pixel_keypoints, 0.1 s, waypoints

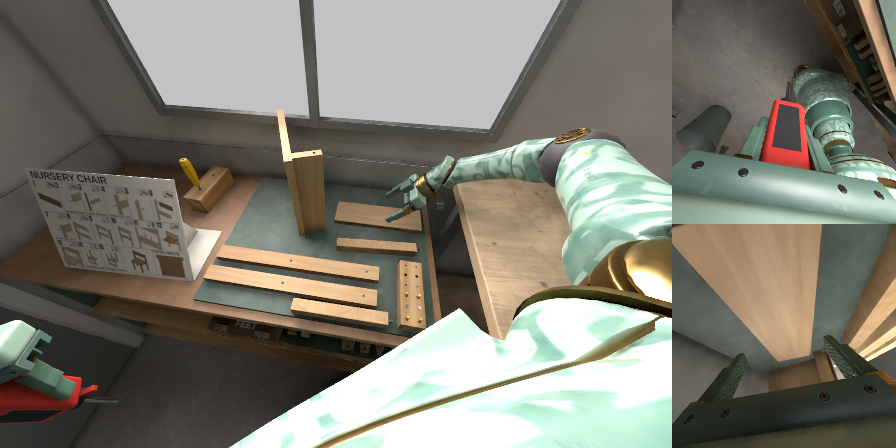R 182 -60 762, -64 40 65, -17 76 -63, 106. L -406 240 306, 13 81 57, 90 -34 28, 42. Base. Head -27 50. Camera 626, 0 -64 -77

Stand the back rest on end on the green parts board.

R581455517550461514550500517 L120700495227744494179776504 B500500500 E501500
